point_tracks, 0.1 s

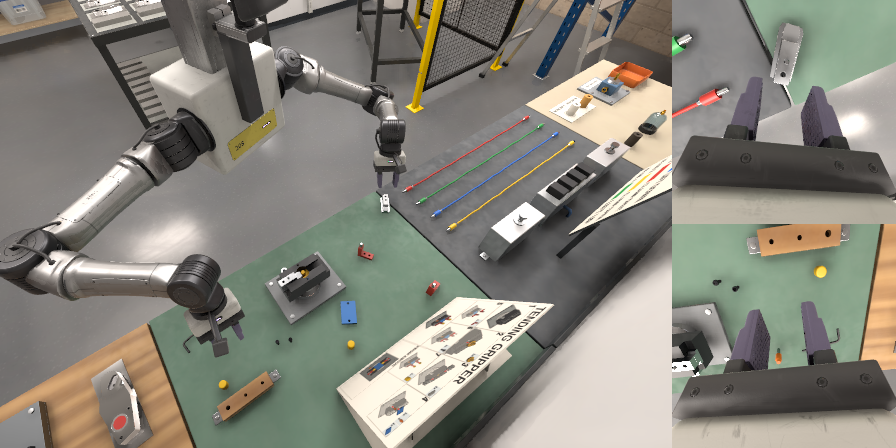R -231 241 675, 14 80 59, -78 46 -44, 34. L 173 -141 1065, 1 82 58, -100 2 -1, 41. Base. Camera 868, 0 -59 -81
0: (205.3, 299.1, 0.605)
1: (238.1, 328.4, 0.687)
2: (214.8, 343.9, 0.663)
10: (389.5, 147.2, 0.996)
11: (377.3, 181.3, 1.065)
12: (395.3, 181.0, 1.065)
base: (0.000, 0.000, 0.000)

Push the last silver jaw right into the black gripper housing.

0: (205.7, 298.8, 0.606)
1: (238.4, 328.1, 0.688)
2: (215.2, 343.5, 0.665)
10: (389.3, 155.5, 1.007)
11: (376.6, 188.4, 1.077)
12: (394.5, 188.8, 1.075)
